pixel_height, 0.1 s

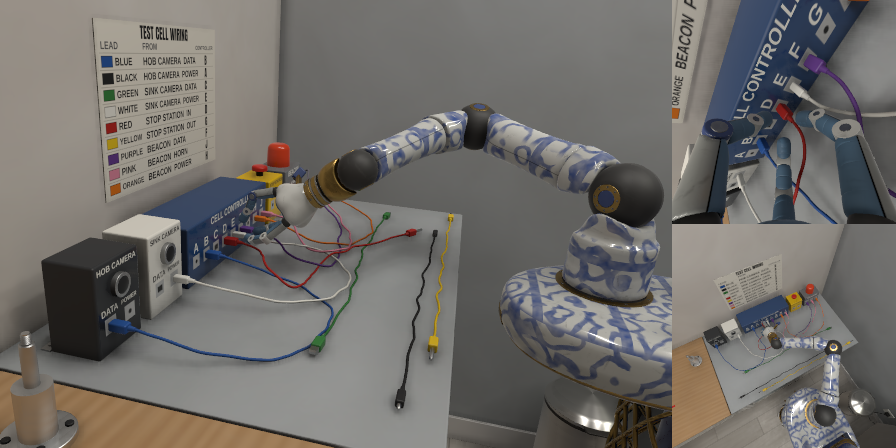R -145 354 1004, -79 57 22, 56 82 -14, 32, tips 0 -24 146, 21 12 146, -21 12 147. Base. Camera 433, 2 32 95, 100 -7 0

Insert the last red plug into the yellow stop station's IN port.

R260223086500514500508t500496501i503502500m497502500
